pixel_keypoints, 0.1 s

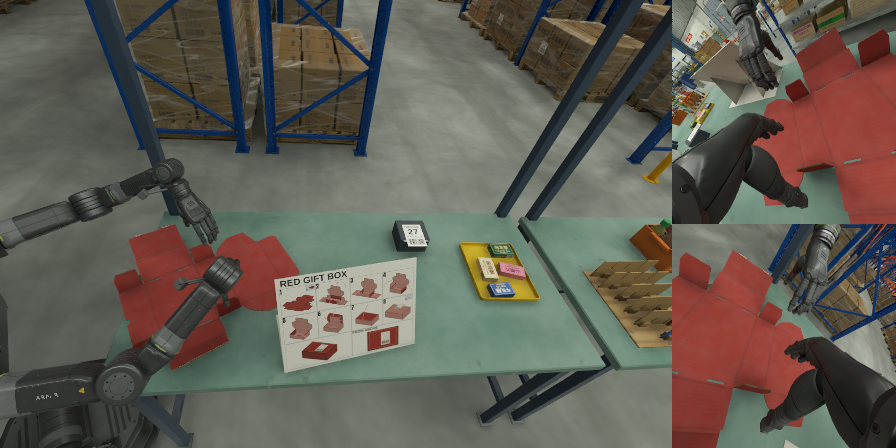R -332 185 986, -9 70 71, -32 -70 64, 96, tips 15 -12 123, 21 105 124, 4 106 125, -12 107 122, -28 104 103. L -471 31 1123, -9 70 71, -75 -52 41, 96, tips 15 12 123, 21 -105 125, 4 -107 125, -13 -107 122, -28 -105 102. Base. Camera 1014, 9 -70 -71

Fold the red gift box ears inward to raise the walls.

R379556497389616501385571495t500510501i500490501m500494500r500495500l500497501 L353473501353500499370525503t500492502i500505501m500505500r500505500l500504502 B500500500
